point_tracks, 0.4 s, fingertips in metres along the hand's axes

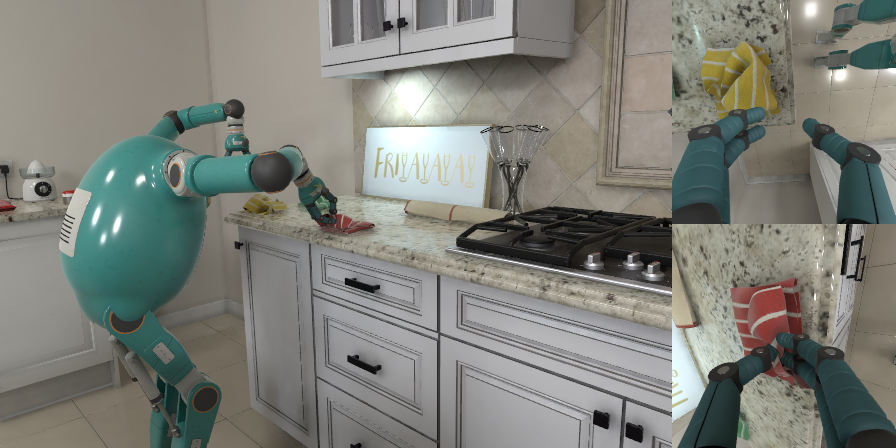R -16 -15 1621, 48 72 50, -61 68 -40, 0, tips 0 -11 145, 12 0 146, -12 -1 146. L -353 -179 1985, 4 98 17, -85 13 -52, 41, tips 0 30 145, 12 -28 147, -12 -29 146. Base. Camera 1242, -3 -98 -19
0: (309.3, 187.8, 1.561)
1: (331.7, 215.8, 1.625)
2: (327.6, 220.4, 1.617)
3 thumb: (0.000, -0.011, 0.145)
4 index: (0.012, 0.000, 0.146)
5 middle: (-0.012, -0.001, 0.146)
10: (235.8, 140.7, 1.964)
11: (230.3, 174.6, 1.969)
12: (246.0, 173.2, 2.001)
13 thumb: (0.000, 0.030, 0.145)
14 index: (0.012, -0.028, 0.147)
15 middle: (-0.012, -0.029, 0.146)
base: (0.000, 0.000, 0.000)

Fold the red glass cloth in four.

0: (310.3, 185.2, 1.563)
1: (332.7, 213.3, 1.627)
2: (328.6, 217.9, 1.619)
3 thumb: (0.000, 0.015, 0.130)
4 index: (0.012, -0.020, 0.135)
5 middle: (-0.012, -0.018, 0.135)
10: (235.9, 140.8, 1.964)
11: (230.4, 174.7, 1.970)
12: (246.1, 173.3, 2.001)
13 thumb: (0.000, 0.029, 0.145)
